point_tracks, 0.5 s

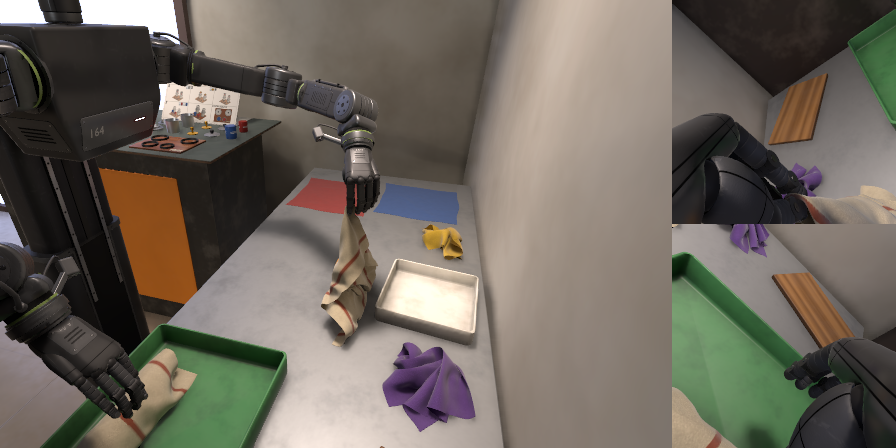R -308 219 505, -8 87 49, 96 19 -19, 81, tips 13 -11 103, 17 89 104, 4 90 105, -11 90 102, -24 88 86. L 32 -29 733, -2 92 38, -9 -38 92, 0, tips 13 -33 104, 19 -41 105, 2 -38 105, -11 -38 102, -24 -40 92. Base. Camera 1383, 3 -88 -48
0: (84.8, 319.1, 0.447)
1: (75.4, 375.6, 0.515)
2: (138.9, 395.9, 0.496)
3: (0.013, -0.011, 0.103)
4: (0.017, 0.089, 0.104)
5: (0.004, 0.090, 0.105)
6: (-0.011, 0.090, 0.102)
7: (-0.024, 0.088, 0.086)
10: (354.0, 146.6, 0.687)
11: (351.0, 206.3, 0.742)
12: (352.3, 209.9, 0.724)
13: (0.013, -0.033, 0.104)
14: (0.019, -0.041, 0.105)
15: (0.002, -0.038, 0.105)
16: (-0.011, -0.038, 0.102)
17: (-0.024, -0.040, 0.092)
base: (0.000, 0.000, 0.000)

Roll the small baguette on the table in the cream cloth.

0: (84.8, 319.2, 0.447)
1: (75.3, 375.7, 0.514)
2: (138.9, 395.9, 0.496)
3: (0.013, -0.012, 0.103)
4: (0.017, 0.090, 0.105)
5: (0.003, 0.090, 0.105)
7: (-0.024, 0.089, 0.085)
10: (335.2, 154.5, 0.704)
11: (333.5, 212.3, 0.759)
12: (334.4, 215.9, 0.741)
13: (0.016, -0.055, 0.094)
14: (0.016, -0.027, 0.099)
15: (0.004, -0.031, 0.102)
16: (-0.011, -0.039, 0.102)
17: (-0.023, -0.041, 0.092)
